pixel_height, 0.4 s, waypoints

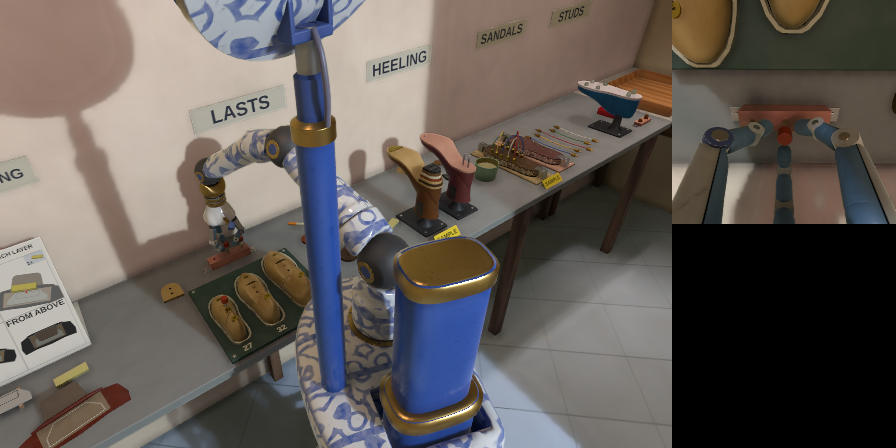R -376 855 1080, 0 100 0, -100 0 -10, 29, tips 0 -23 146, 20 11 146, -20 12 146. Base. Camera 922, -3 59 80, 100 5 0

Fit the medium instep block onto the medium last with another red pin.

R225243064500500500492t500505500i496498500m504498500 B500500500
